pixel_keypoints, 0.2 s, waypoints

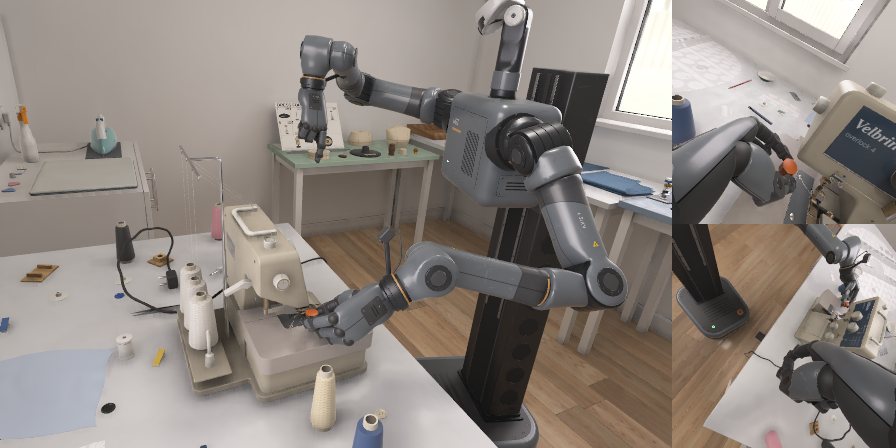R -73 -221 1144, -33 56 76, 22 83 -51, 0, tips 35 77 95, 30 110 121, 6 40 65, -13 38 60. L -39 165 754, -73 26 63, 46 -48 74, 6, tips 15 -30 123, 25 -60 125, 6 -45 64, -14 -43 57. Base. Camera 1312, 6 -92 -38

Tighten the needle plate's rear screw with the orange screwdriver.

R486323500t500500500i500500500m500500500r500500500 L521620514470630507465642512t506477492i498524490m500500500r500500500 B500500500
